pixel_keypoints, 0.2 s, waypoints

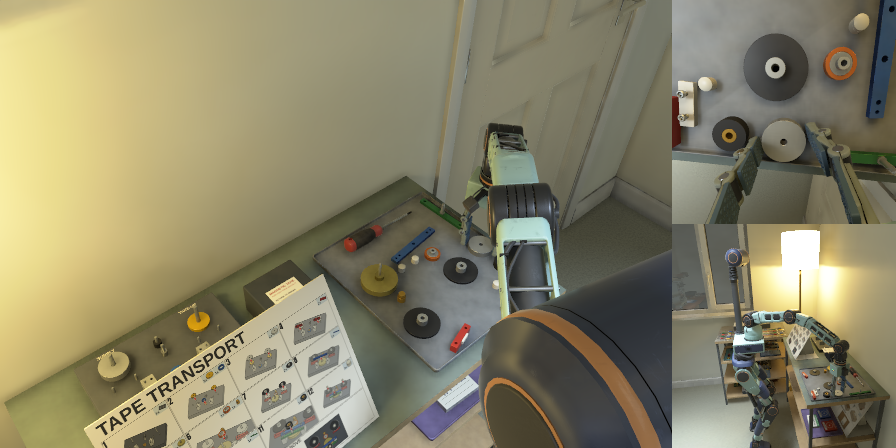R 328 38 1434, 1 71 70, -88 -33 35, 60. Base. Camera 1056, 0 -72 -70

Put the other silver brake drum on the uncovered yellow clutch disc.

R652465500658532501628516499
